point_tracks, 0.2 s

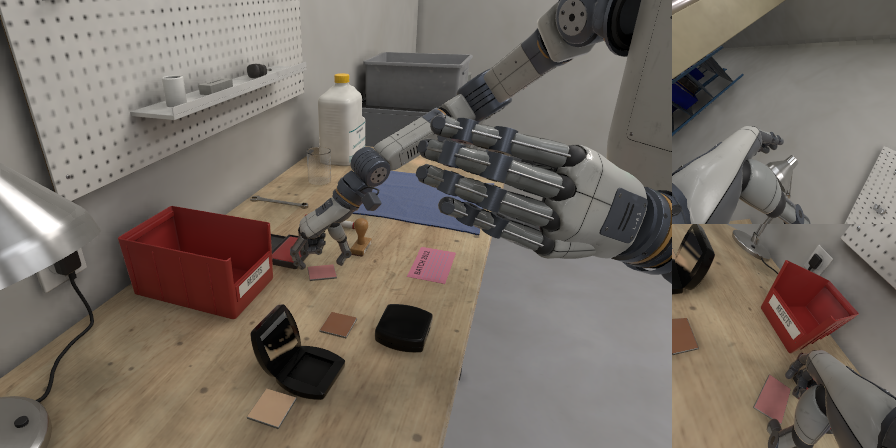R -30 82 966, 3 89 45, -99 9 -11, 40, tips 15 9 116, 15 85 118, 6 43 74, -10 40 66, -22 39 59. L 98 -58 369, -85 -33 40, 43 1 90, 96, tips 15 12 123, 21 -106 124, 4 -106 125, -13 -107 122, -28 -104 102. Camera 528, -2 -89 -45
0: (317.3, 209.8, 0.912)
1: (335.0, 261.9, 0.969)
2: (305.3, 264.9, 0.962)
3: (0.015, 0.009, 0.116)
4: (0.015, 0.085, 0.118)
5: (0.006, 0.043, 0.074)
6: (-0.010, 0.040, 0.066)
7: (-0.022, 0.039, 0.059)
10: (631.8, 196.3, 0.321)
11: (473.4, 157.7, 0.422)
12: (444.5, 135.1, 0.317)
13: (0.015, 0.012, 0.123)
14: (0.021, -0.106, 0.124)
15: (0.004, -0.106, 0.125)
16: (-0.013, -0.107, 0.122)
17: (-0.028, -0.104, 0.102)

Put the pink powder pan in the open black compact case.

0: (317.4, 209.8, 0.912)
1: (335.3, 261.8, 0.969)
2: (305.5, 265.0, 0.962)
3: (0.014, 0.009, 0.117)
7: (-0.021, 0.039, 0.059)
10: (631.8, 196.4, 0.321)
11: (473.3, 157.7, 0.422)
12: (444.4, 135.2, 0.317)
